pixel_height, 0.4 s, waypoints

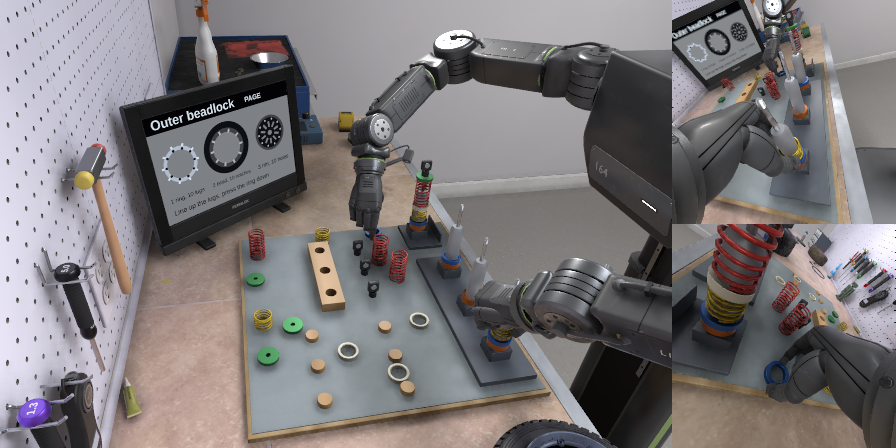R 94 578 819, 6 100 -3, -16 -2 -99, 19, tips 13 15 104, 13 57 105, 5 37 59, -8 34 53, -17 33 48. L 259 513 502, 26 94 23, 66 0 -75, 15, tips 13 -20 104, 13 -57 105, 5 -38 53, -9 -36 47, -18 -35 43. Base. Camera 601, 2 57 82, 100 -3 0

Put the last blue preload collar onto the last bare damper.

R377217061500495500485t500510499i501491498m500500496r500500497l500501497 L502322088500500500501t500501500i500499500m500500500r500500500l500500500 B500500500
